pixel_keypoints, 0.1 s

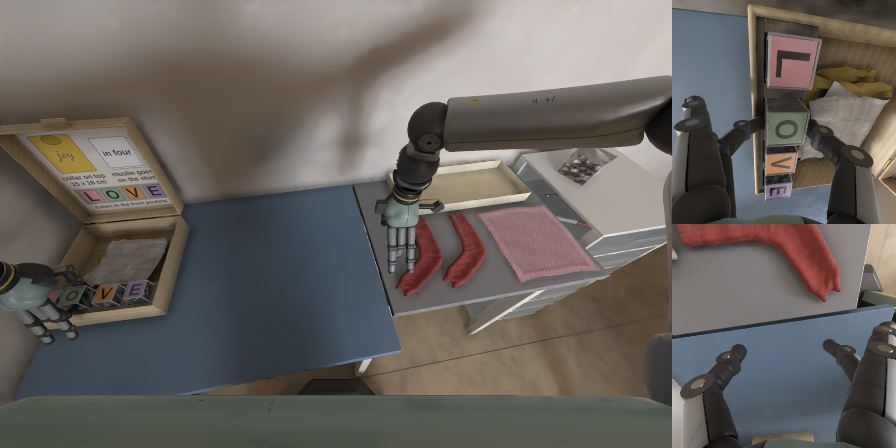R 138 34 648, -6 64 77, 11 77 -63, 90, tips 0 -54 145, 23 99 132, 0 53 146, -23 103 129. L -615 172 591, -3 46 89, -15 -88 46, 42, tips 0 32 145, 23 -90 139, 0 -28 146, -23 -87 141. Base. Head 0 52. Camera 1481, 0 -61 -79

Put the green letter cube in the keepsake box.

R564470500547492503558547496t500500500i500504496m500500500r500500500 L186589505244593499237624510t500495499i500500500m500508498r500495496 B500500500 E500500
